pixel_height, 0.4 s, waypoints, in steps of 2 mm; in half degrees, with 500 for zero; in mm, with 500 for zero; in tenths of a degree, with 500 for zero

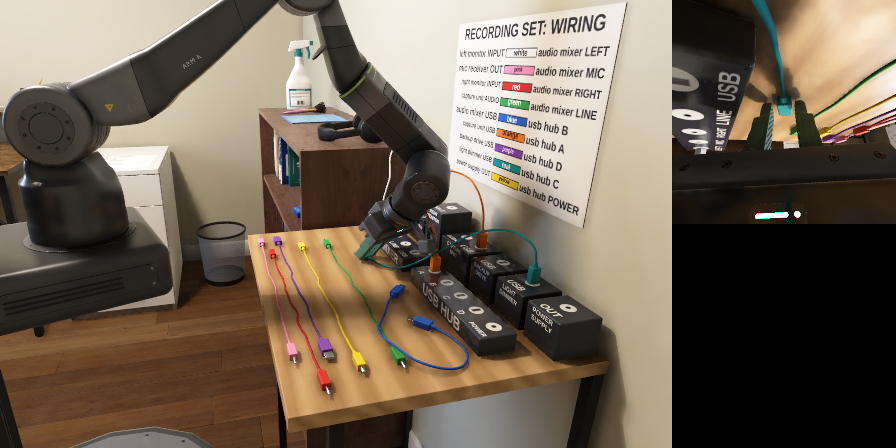R 66 373 880, -41 79 46, -75 0 -66, 23. Base. Camera 1153, 0 34 94, 100 0 0

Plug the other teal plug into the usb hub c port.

R366250390500500500477 B500500500
